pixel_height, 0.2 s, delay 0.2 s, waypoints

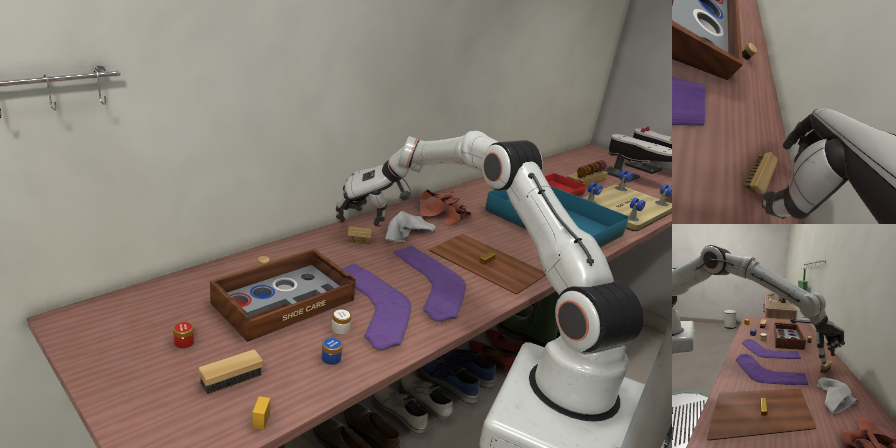R 127 791 1618, 3 94 34, -100 0 10, 58, tips 22 12 177, 22 121 178, 9 62 106, -14 57 94, -30 55 84. Camera 871, 3 45 89, 100 -7 0

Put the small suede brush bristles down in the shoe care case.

R359229042500499500485t500513499i500487499m500500497r500500498l501501498
